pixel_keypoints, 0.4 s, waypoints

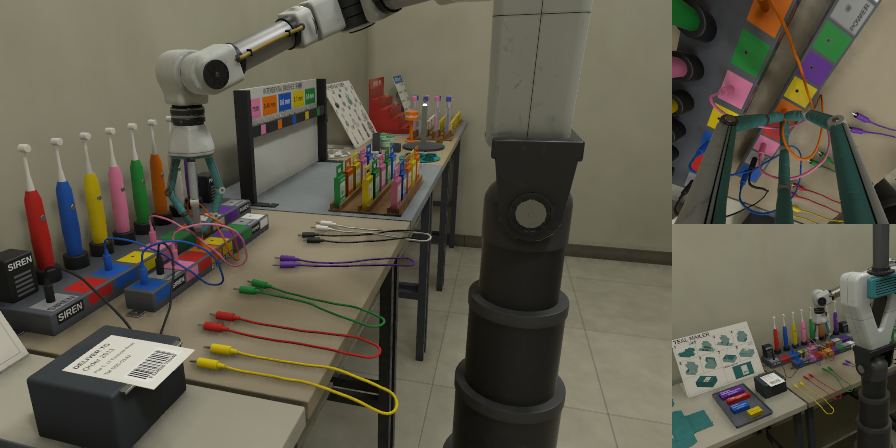R -263 12 999, 1 95 31, 95 9 -28, 2, tips 0 -7 199, 7 4 198, -6 4 198. Base. Camera 391, -1 -95 -31

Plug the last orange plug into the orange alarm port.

R358422502361512501368513503t500511496i487493496m513492495 B500500500
